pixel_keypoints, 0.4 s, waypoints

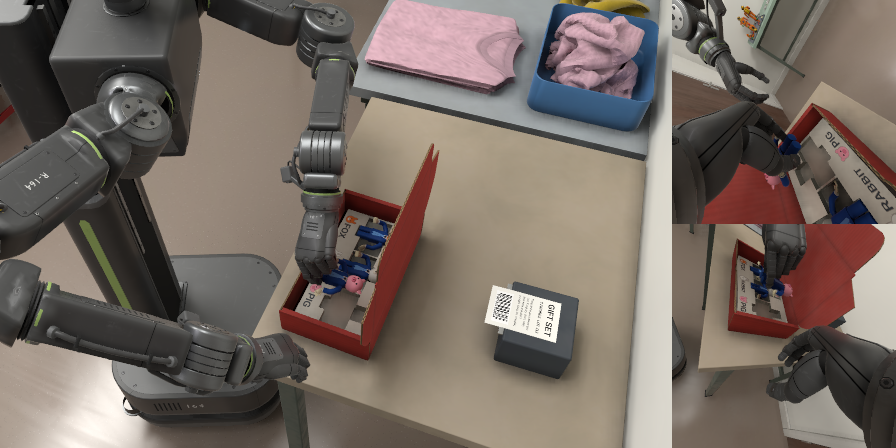R -94 217 938, -6 59 80, 86 -38 35, 34, tips 13 16 104, 18 62 105, 3 62 105, -11 63 102, -23 64 91. L -24 79 1037, 26 68 69, 39 -72 57, 12, tips 14 -22 104, 13 -55 105, 6 -38 53, -8 -36 47, -18 -35 43. Base. Camera 1760, 0 -62 -79

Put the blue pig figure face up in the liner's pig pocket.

R435662500419730499453703501t500500500m500500500l500500500 L471532540495594533490609540t501487496i503514496m500500500r500500500l501501501 B500500500
